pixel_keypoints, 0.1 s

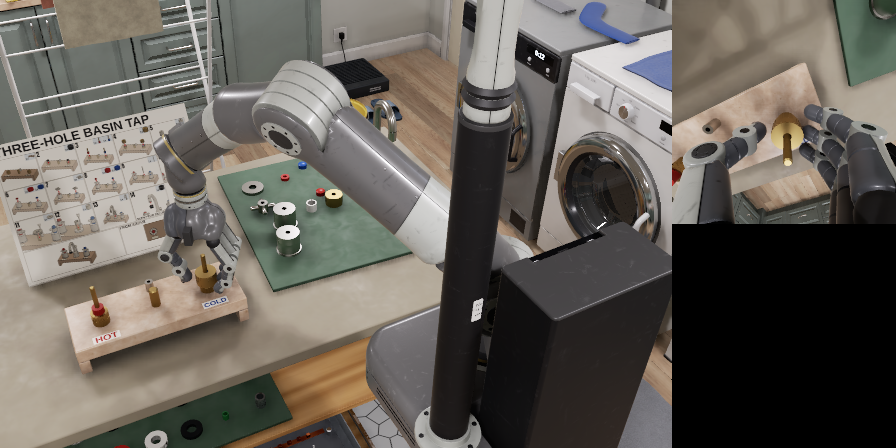R -259 96 1444, 2 79 61, 100 1 -5, 48, tips 0 -36 176, 30 34 178, 0 35 178, -30 34 178. Base. Camera 1054, -2 -79 -61

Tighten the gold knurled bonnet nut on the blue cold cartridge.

R360500499349581490386565508t500500500i500500500m500500500r500500500 B500500500
